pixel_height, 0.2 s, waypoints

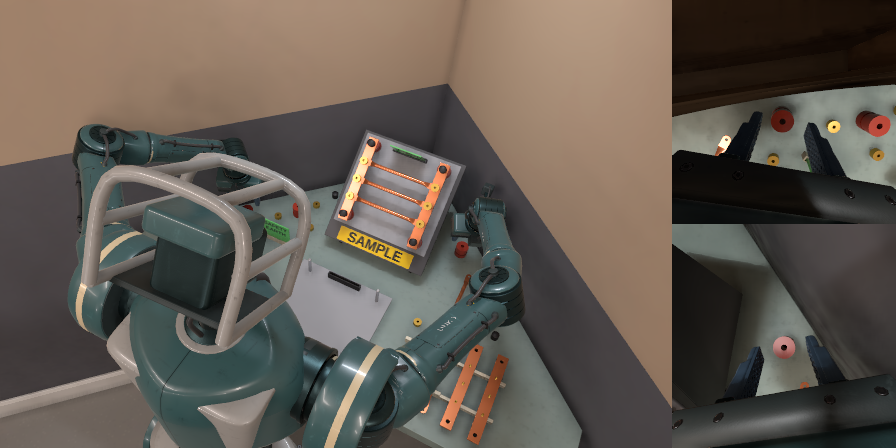R 350 1104 844, 3 93 38, 100 0 -7, 52. L -220 1111 964, 1 98 18, 100 0 -7, 52. Base. Camera 1178, 1 78 62, 100 -2 0

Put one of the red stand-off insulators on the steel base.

R466236074500500500500 L245205047 B500500500
